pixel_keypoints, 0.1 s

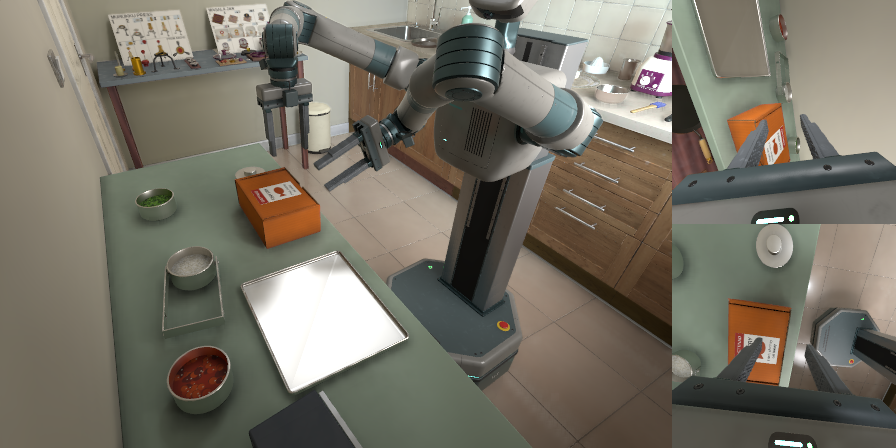R -125 -204 1014, 0 81 59, 88 -29 39, 80. L -26 -118 922, -81 57 -13, -33 -64 -69, 60. Base. Camera 1477, 0 -80 -60

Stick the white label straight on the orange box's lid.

R449314500435387500469376500 L528386500 B500500500
